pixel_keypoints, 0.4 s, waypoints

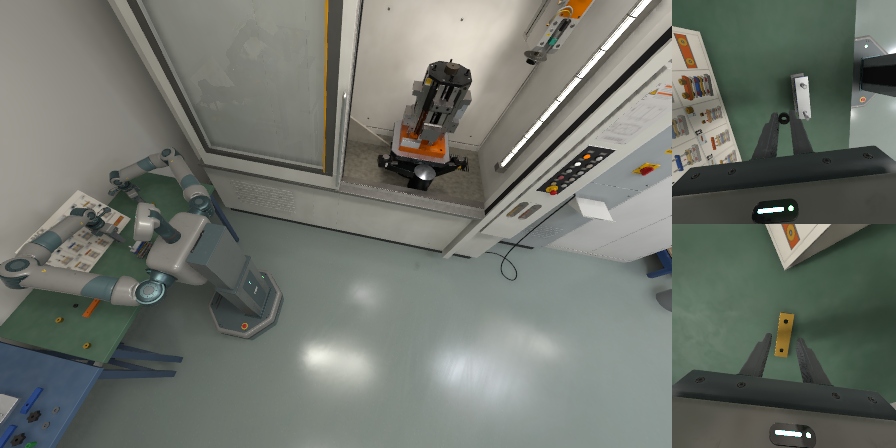R -1322 -138 1665, -5 53 85, -70 -63 34, 46. L -1248 92 1398, -6 52 85, 98 20 -5, 20. Base. Camera 1460, 5 -52 -85

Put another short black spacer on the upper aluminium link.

R297452500 L277514498293529499290528498 B500500500
